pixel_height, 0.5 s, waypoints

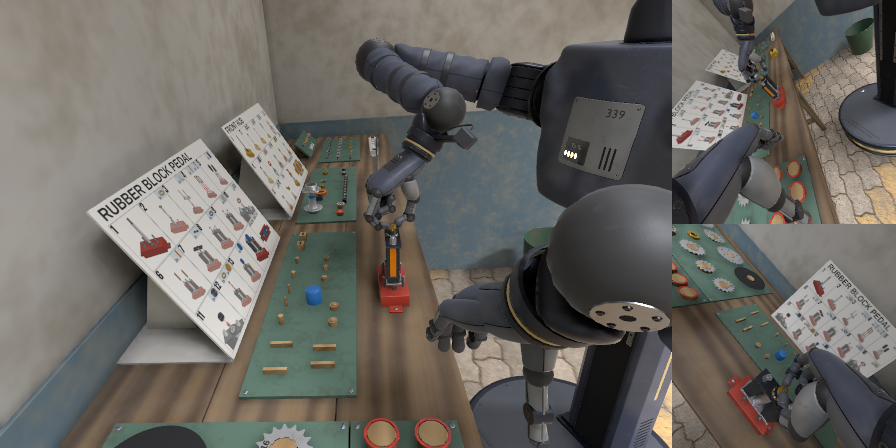R 78 317 647, 1 100 0, -96 1 -27, 1, tips 18 35 106, 19 59 107, 7 44 64, -10 42 57, -22 41 52. L 134 306 282, -1 100 0, 20 0 -98, 96, tips 15 12 123, 21 -106 124, 4 -106 125, -13 -107 122, -28 -104 102. Base. Camera 447, -3 42 91, 100 7 0

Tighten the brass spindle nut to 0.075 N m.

R391228130501613501499t501506497i501494497m500500499r499501499l500500500 L497379141 B500500500
